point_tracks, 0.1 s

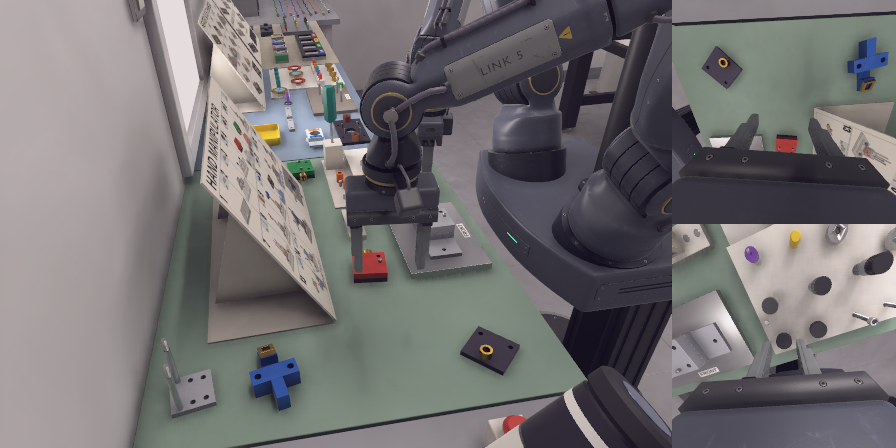R 186 -118 1018, 4 83 56, 11 -56 82, 35. L 72 48 664, 4 82 56, -100 5 0, 72. Base. Camera 1323, -4 -83 -56
0: (428.5, 110.5, 0.950)
1: (425.3, 172.3, 0.995)
2: (424.2, 159.8, 1.040)
10: (390.2, 181.1, 0.596)
11: (354.1, 260.4, 0.664)
12: (422.3, 257.2, 0.664)
base: (0.000, 0.000, 0.000)

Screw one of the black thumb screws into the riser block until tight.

0: (428.2, 116.1, 0.957)
1: (425.1, 177.2, 1.002)
2: (424.0, 164.6, 1.047)
10: (390.2, 181.0, 0.596)
11: (354.1, 260.3, 0.664)
12: (422.3, 257.1, 0.664)
